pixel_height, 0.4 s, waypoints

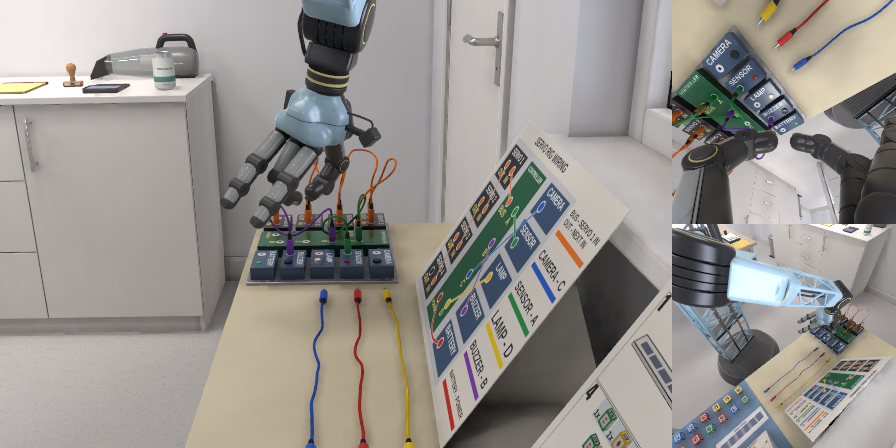R -56 324 1040, -22 97 14, -64 -3 -77, 14, tips 0 -19 158, 30 125 157, 0 18 160, -30 125 157. Base. Camera 463, -1 33 94, 100 2 0

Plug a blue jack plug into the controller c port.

R315211128487562490499t500500500i500500500m500500500r500500500 B500500500
